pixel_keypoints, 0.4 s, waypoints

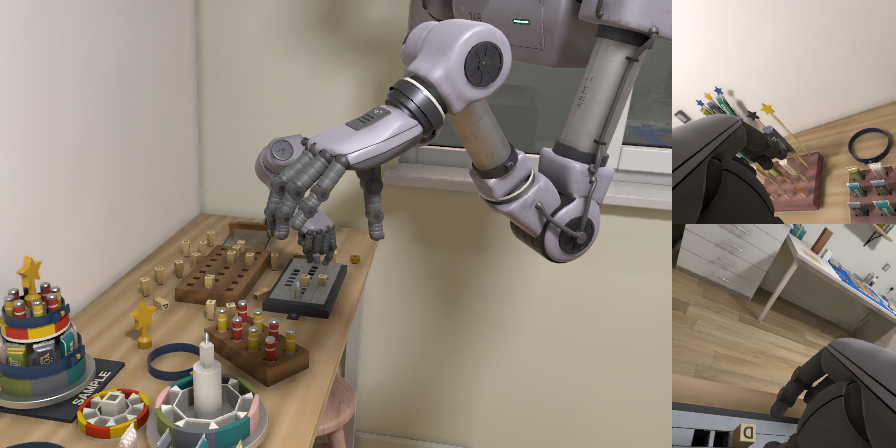R -40 75 1382, 0 94 33, 80 20 -56, 9, tips 14 30 124, 22 63 125, 5 44 64, -12 42 57, -27 39 52. L -9 1 678, -21 94 27, 91 9 40, 96, tips 15 12 123, 26 -105 124, 5 -106 125, -16 -106 122, -40 -102 103. Base. Camera 620, 5 -94 -33

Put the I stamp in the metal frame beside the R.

R439475468437552471443561460t501499500i500500500m500500509r500498509l500498506 L514334500 B500500500
